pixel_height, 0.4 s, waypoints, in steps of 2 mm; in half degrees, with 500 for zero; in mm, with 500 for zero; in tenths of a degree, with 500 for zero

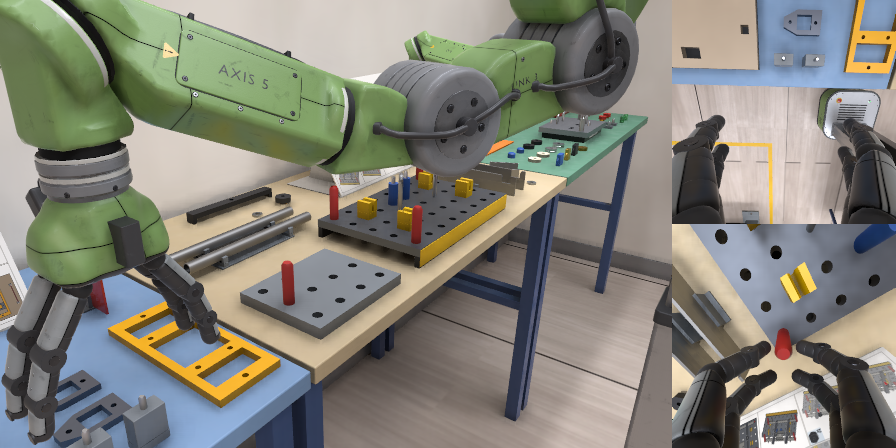R 205 358 1353, -1 100 0, -93 -1 -36, 27, tips 19 -22 147, 18 21 146, -18 16 145, -18 -17 145. L -177 269 365, 0 100 0, 63 0 78, 126, tips 18 74 147, 18 -74 147, -18 -74 147, -18 74 147. Base. Camera 1322, 0 38 93, 100 1 0

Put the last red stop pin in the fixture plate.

R416150485501499499501t500500500i500501500m500505501r500495501 L122362526500500500500 B500500500
